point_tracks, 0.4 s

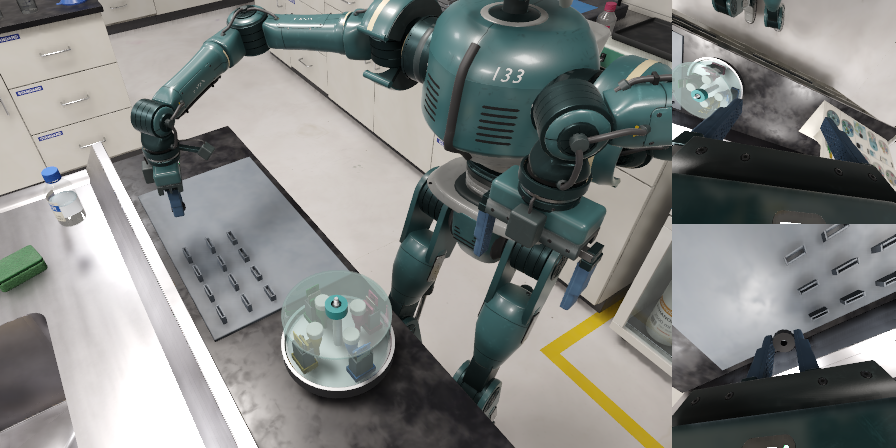R -332 -39 1088, 1 74 67, 29 64 -71, 28. L 228 56 630, 3 74 67, 68 48 -55, 110. Base. Camera 797, -3 -74 -67
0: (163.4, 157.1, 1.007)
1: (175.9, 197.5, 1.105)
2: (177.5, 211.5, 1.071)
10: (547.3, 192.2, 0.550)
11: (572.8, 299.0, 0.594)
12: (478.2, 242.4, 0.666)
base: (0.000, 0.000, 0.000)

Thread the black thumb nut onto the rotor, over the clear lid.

0: (192.8, 145.4, 0.892)
1: (203.0, 196.4, 0.979)
2: (208.6, 201.8, 0.966)
